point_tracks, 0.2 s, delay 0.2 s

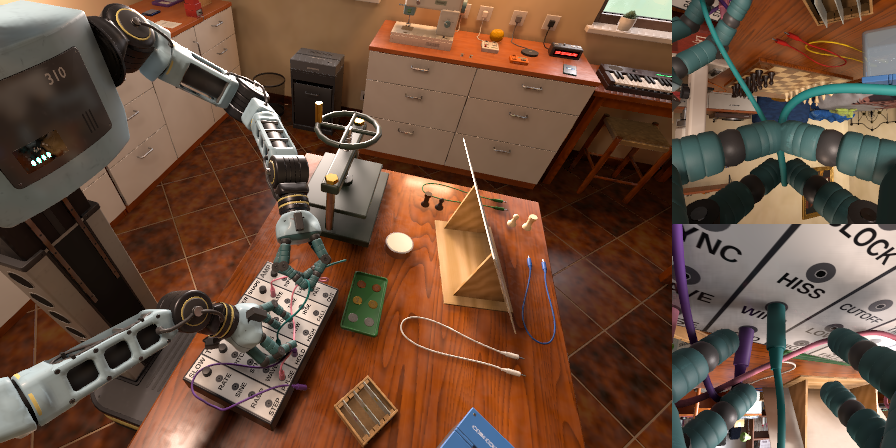R -108 228 701, 62 40 68, -24 -73 64, 50, tips 19 -33 131, 19 33 131, -19 31 131, -19 -25 129. L -54 109 631, 18 96 -22, 97 -14 21, 0, tips 19 3 110, 19 -7 110, -19 -7 129, -19 7 129. Base. Camera 1520, 5 -69 -72
0: (234.3, 322.9, 0.620)
1: (284.6, 351.7, 0.679)
2: (279.9, 319.4, 0.724)
3: (0.019, -0.033, 0.131)
4: (0.019, 0.033, 0.131)
5: (-0.019, 0.031, 0.131)
6: (-0.019, -0.025, 0.129)
10: (295.4, 219.6, 0.657)
11: (311.1, 281.3, 0.633)
12: (300.4, 283.2, 0.629)
13: (0.019, 0.003, 0.110)
14: (0.019, -0.007, 0.110)
15: (-0.019, -0.007, 0.129)
16: (-0.019, 0.007, 0.129)
base: (0.000, 0.000, 0.000)

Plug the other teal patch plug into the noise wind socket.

0: (220.4, 309.9, 0.572)
1: (275.6, 342.3, 0.630)
2: (271.6, 309.0, 0.675)
3: (0.018, -0.033, 0.131)
5: (-0.019, 0.032, 0.131)
6: (-0.019, -0.048, 0.130)
10: (300.4, 221.5, 0.658)
11: (316.6, 283.1, 0.634)
12: (305.9, 285.1, 0.630)
13: (0.019, -0.011, 0.097)
14: (0.019, 0.015, 0.087)
15: (-0.019, -0.003, 0.128)
16: (-0.019, 0.003, 0.128)
base: (0.000, 0.000, -0.001)
